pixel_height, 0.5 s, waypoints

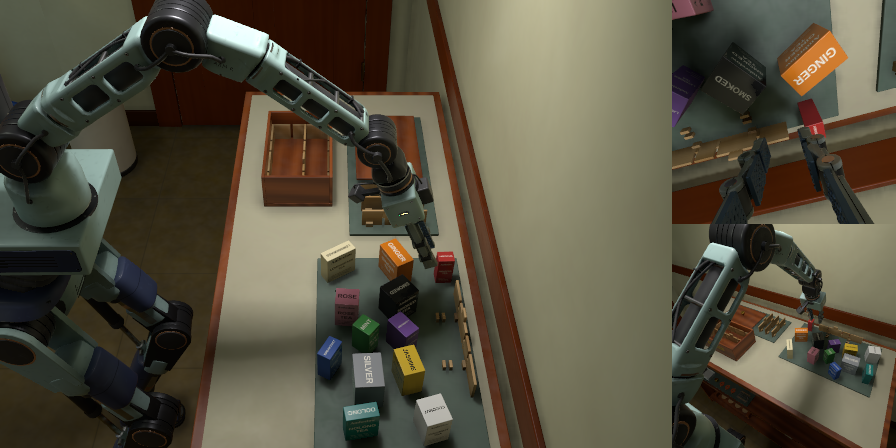R 178 935 870, 38 92 0, 0 0 100, 36. Base. Camera 1077, 0 71 71, 100 -1 0

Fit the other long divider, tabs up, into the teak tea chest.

R464296113500500497500 B500500500
